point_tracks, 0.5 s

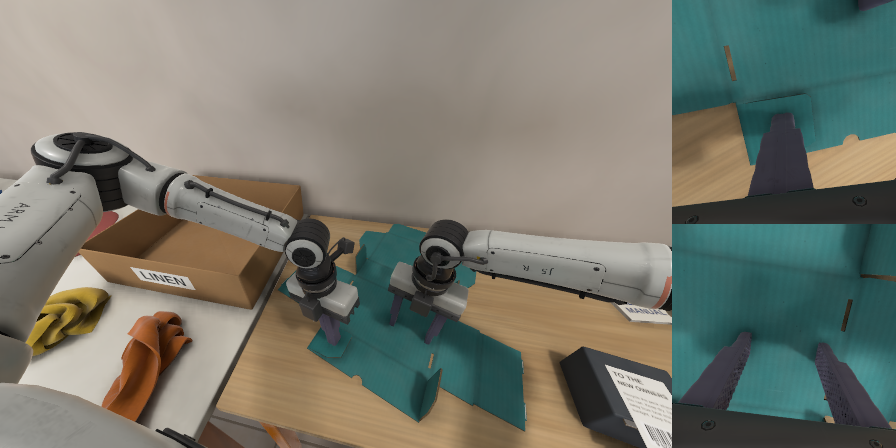R 170 236 509, 0 79 61, 86 31 -41, 68. L -5 245 487, 15 83 53, 84 18 -51, 0. Base. Camera 512, 0 -79 -61
0: (422.4, 295.3, 0.436)
1: (391.1, 317.3, 0.527)
2: (429.8, 336.7, 0.491)
10: (323.0, 299.8, 0.423)
11: (336.5, 337.7, 0.482)
12: (328.8, 333.7, 0.492)
base: (0.000, 0.000, 0.000)

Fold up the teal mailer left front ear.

0: (421.5, 297.5, 0.440)
1: (390.4, 319.1, 0.531)
2: (429.2, 338.8, 0.494)
10: (319.8, 304.6, 0.370)
11: (334.4, 345.6, 0.431)
12: (325.7, 340.8, 0.441)
